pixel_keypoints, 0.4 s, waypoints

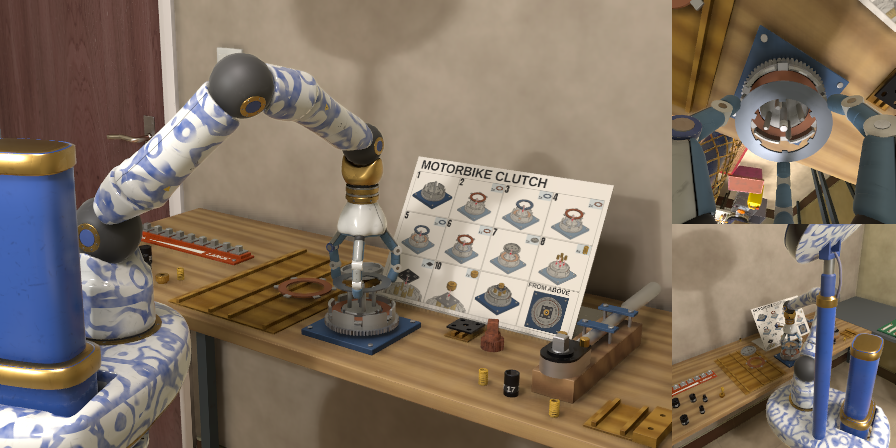R 48 101 1765, 0 96 28, 78 17 -60, 103, tips 0 -59 147, 52 29 146, -52 29 147. Base. Camera 693, 0 -96 -28

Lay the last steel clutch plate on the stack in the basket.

R525514505502599503548617509t500504500i495497500m506497500
